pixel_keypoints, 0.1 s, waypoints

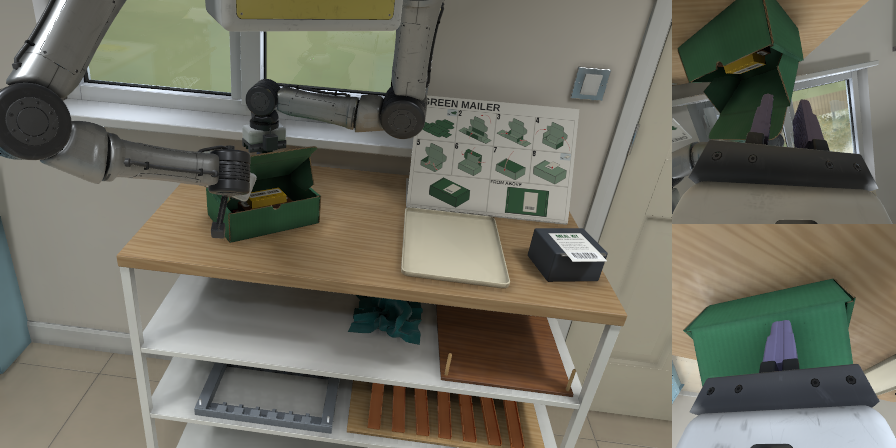R -178 -144 1378, -6 88 48, 88 -19 45, 0. L -223 -80 1142, -21 6 98, -91 -37 -18, 28. Base. Camera 659, 6 -88 -48

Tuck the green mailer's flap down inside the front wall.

R429344499423414499434412501 L382375489397378498405411485 B500500500
